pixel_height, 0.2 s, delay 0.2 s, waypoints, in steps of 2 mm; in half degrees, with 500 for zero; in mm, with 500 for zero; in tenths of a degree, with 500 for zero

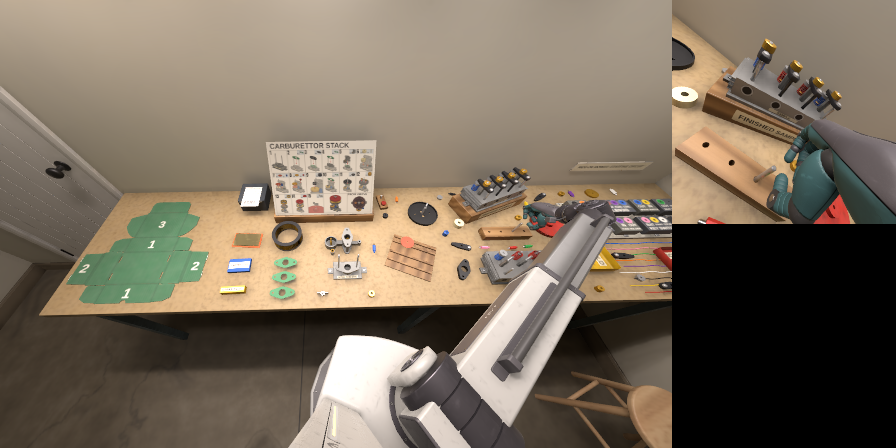R 763 732 524, -1 100 0, 1 0 100, 4, tips 18 31 104, 18 64 105, 6 36 87, -8 31 78, -18 33 70. Base. Camera 1678, 0 82 58, 100 0 0

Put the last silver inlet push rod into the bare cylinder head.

R519225461500498500499t500500500i500500500m499500500r500499498l500500501 B500500500
